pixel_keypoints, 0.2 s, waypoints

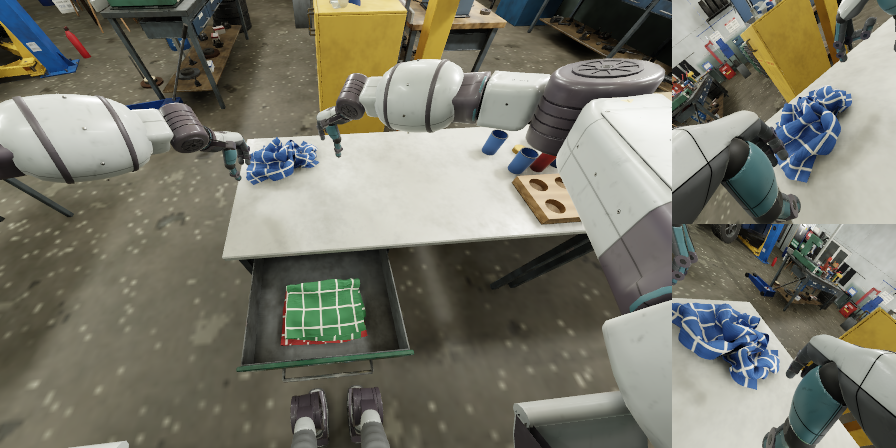R -21 -296 831, 4 51 86, -54 -72 45, 60, tips 22 5 153, 22 115 155, 9 54 93. L -324 -193 767, -1 55 84, -9 83 -55, 56, tips 21 -20 153, 30 -96 155, 6 -96 154. Base. Camera 1444, 0 -55 -84

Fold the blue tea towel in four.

R490336499498387507487374495t500511500i500490500m500500500 L392369506401428502410403509t500500500i500500500m500500500 B500500500
